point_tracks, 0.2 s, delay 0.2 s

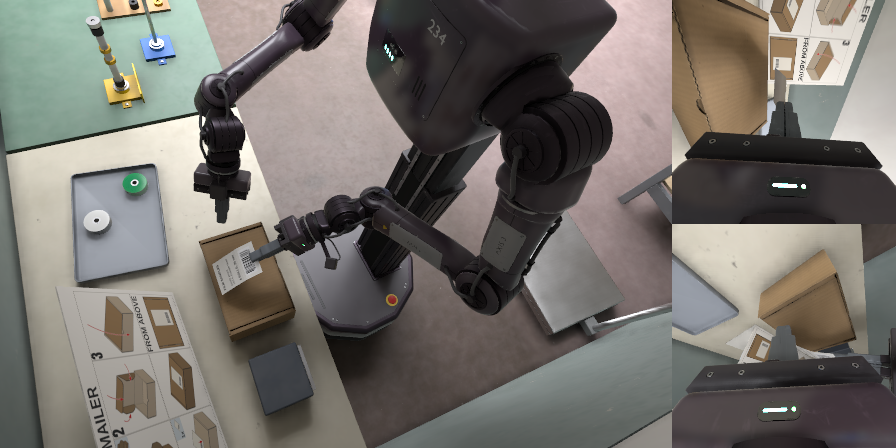R -259 -16 952, -18 78 60, 98 17 8, 0. L -173 71 913, -89 44 8, -22 -27 -94, 0. Base. Camera 1819, 15 -42 -90
0: (222.1, 170.8, 0.880)
1: (216.6, 215.0, 0.951)
2: (225.4, 216.6, 0.953)
10: (304.4, 231.5, 0.903)
11: (253.6, 254.7, 0.904)
12: (257.3, 256.5, 0.922)
base: (0.000, 0.000, 0.000)

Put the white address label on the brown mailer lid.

0: (222.1, 170.8, 0.880)
1: (216.5, 215.0, 0.951)
2: (225.4, 216.6, 0.953)
10: (300.4, 224.0, 0.907)
11: (250.1, 247.3, 0.909)
12: (253.9, 249.3, 0.928)
